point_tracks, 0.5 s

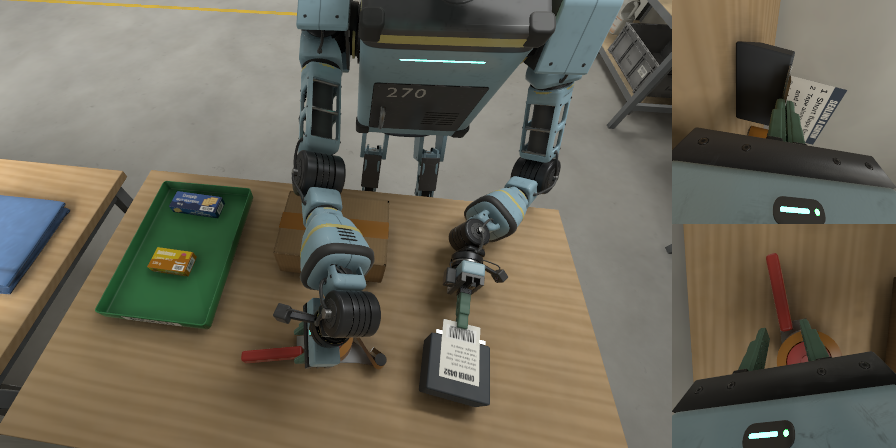R -71 243 633, -45 51 73, -8 -84 54, 44. L 267 211 669, -25 87 -42, -5 -45 -89, 0. Base. Camera 1520, -1 -54 -84
0: (325.2, 328.1, 0.545)
1: (300.2, 361.2, 0.616)
2: (299.4, 327.9, 0.650)
10: (464.9, 269.4, 0.720)
11: (462.1, 321.3, 0.660)
12: (459.2, 322.9, 0.678)
base: (0.000, 0.000, 0.000)

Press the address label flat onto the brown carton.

10: (471.3, 248.8, 0.701)
11: (468.9, 300.4, 0.642)
12: (465.7, 302.6, 0.660)
